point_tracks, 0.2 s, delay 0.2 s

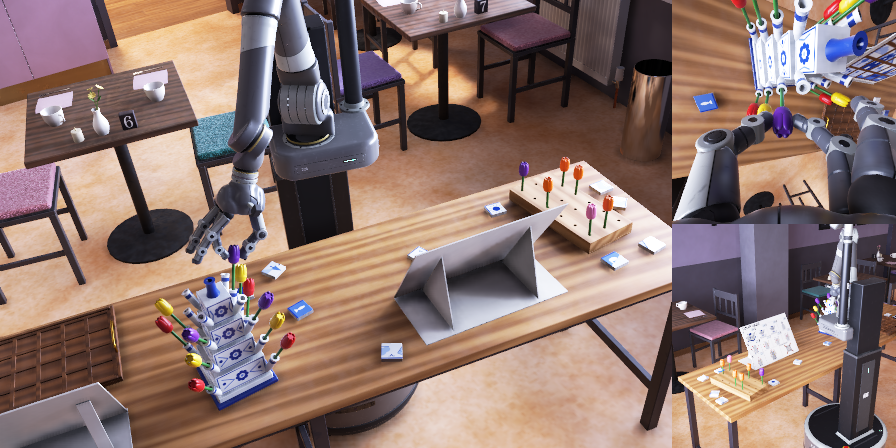R -244 64 1621, -18 93 32, -88 -1 -47, 22, tips 0 -26 175, 30 96 176, 0 20 177, -30 95 177. Base. Camera 1296, -10 -79 -60
0: (239.6, 202.5, 1.582)
1: (241.0, 249.8, 1.631)
2: (224.1, 249.9, 1.611)
3: (0.000, -0.026, 0.175)
4: (0.030, 0.096, 0.176)
5: (0.000, 0.020, 0.177)
6: (-0.030, 0.095, 0.177)
base: (0.000, 0.000, 0.000)

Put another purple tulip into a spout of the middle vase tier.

0: (239.7, 206.6, 1.584)
1: (238.1, 253.8, 1.628)
2: (227.1, 253.9, 1.615)
3: (0.000, -0.017, 0.173)
4: (0.030, 0.095, 0.176)
5: (0.000, 0.007, 0.174)
